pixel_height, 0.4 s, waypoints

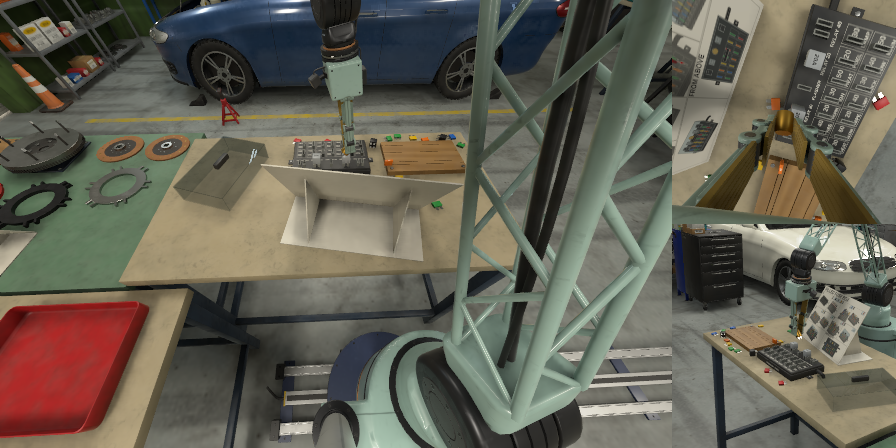R 41 443 639, 13 99 -2, -17 4 98, 28. Camera 583, 0 82 58, 100 0 0

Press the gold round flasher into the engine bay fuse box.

R329141132508505444492
